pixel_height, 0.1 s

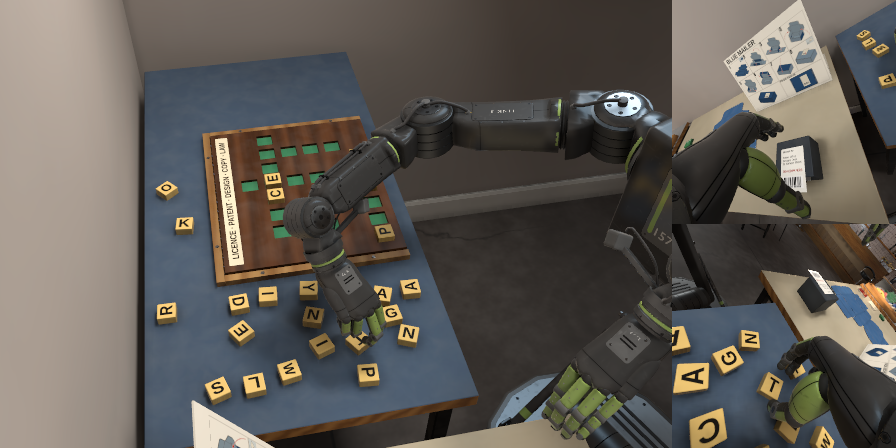R 42 964 712, 0 100 0, 69 0 -73, 43, tips 15 18 124, 24 76 125, 6 76 125, -10 40 66, -21 39 59. L 330 794 476, -1 100 0, 85 1 53, 96, tips 15 12 123, 21 -106 124, 4 -106 125, -13 -107 122, -28 -104 102. Base. Camera 1016, 0 71 70, 100 0 0

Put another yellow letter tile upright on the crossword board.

R357326049500500500501t500500500i500500500r500500500l499500500 L584393221500500500500 B500500500
